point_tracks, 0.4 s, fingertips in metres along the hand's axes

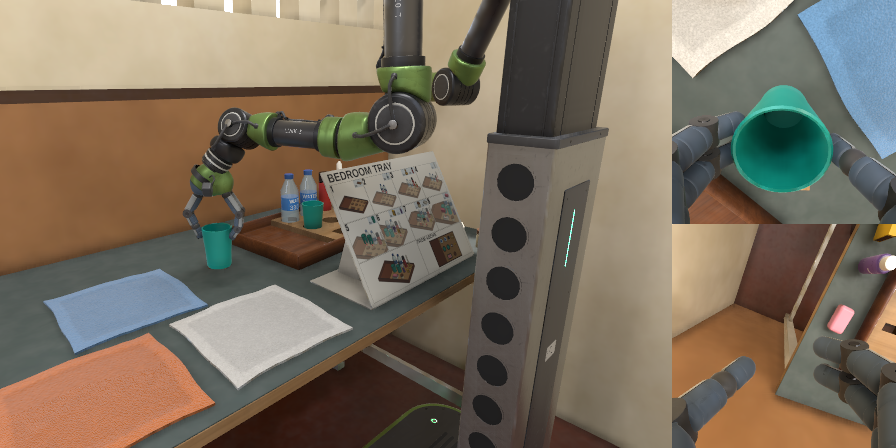R 224 -352 1626, 1 95 30, -29 29 -91, 43, tips 0 -30 145, 12 30 147, -12 29 147. L -266 17 975, 0 95 31, -100 2 -4, 55, tips 0 36 145, 12 -36 146, -12 -36 146. Base. Camera 448, 0 -95 -31
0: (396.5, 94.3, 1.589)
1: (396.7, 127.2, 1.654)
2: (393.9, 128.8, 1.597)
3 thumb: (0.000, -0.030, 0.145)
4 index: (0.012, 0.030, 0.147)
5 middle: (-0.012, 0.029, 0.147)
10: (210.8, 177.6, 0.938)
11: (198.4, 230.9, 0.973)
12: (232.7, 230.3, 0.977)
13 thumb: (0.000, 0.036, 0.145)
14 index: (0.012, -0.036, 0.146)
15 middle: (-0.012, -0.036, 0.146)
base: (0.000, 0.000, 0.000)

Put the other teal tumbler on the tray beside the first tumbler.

0: (396.5, 94.3, 1.589)
1: (396.8, 127.3, 1.654)
2: (393.9, 128.9, 1.597)
4 index: (0.012, 0.030, 0.146)
10: (236.7, 158.9, 0.993)
11: (227.4, 209.9, 1.029)
12: (253.4, 209.5, 1.031)
13 thumb: (0.000, 0.028, 0.144)
14 index: (0.012, -0.029, 0.145)
15 middle: (-0.012, -0.029, 0.145)
